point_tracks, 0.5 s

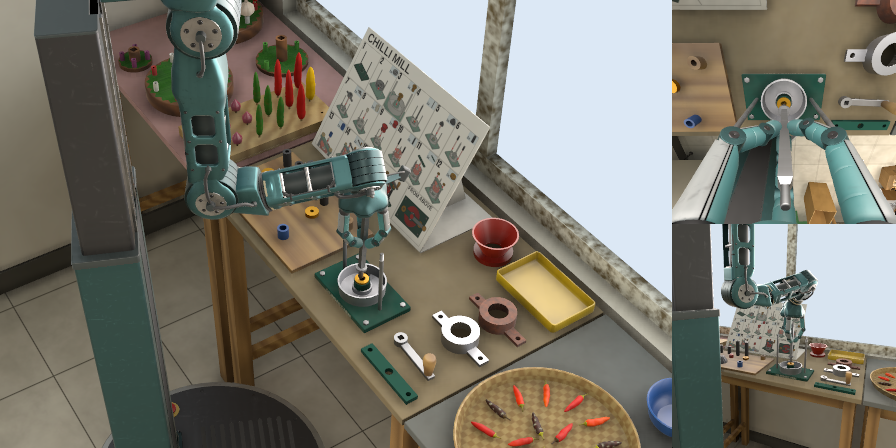R 50 28 2084, 1 73 68, 5 68 -73, 6, tips 0 -12 152, 11 7 152, -8 4 151. Base. Camera 1590, 0 -73 -68
0: (361.7, 190.2, 2.002)
1: (361.2, 233.2, 2.094)
2: (362.1, 242.7, 2.075)
3: (0.000, -0.012, 0.152)
4: (0.011, 0.007, 0.152)
5: (-0.008, 0.004, 0.151)
base: (0.000, 0.000, 0.000)

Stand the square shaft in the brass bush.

0: (357.8, 194.9, 2.004)
1: (360.2, 237.3, 2.096)
2: (360.9, 244.9, 2.081)
3: (0.000, -0.002, 0.147)
4: (-0.002, -0.001, 0.144)
5: (0.000, -0.001, 0.147)
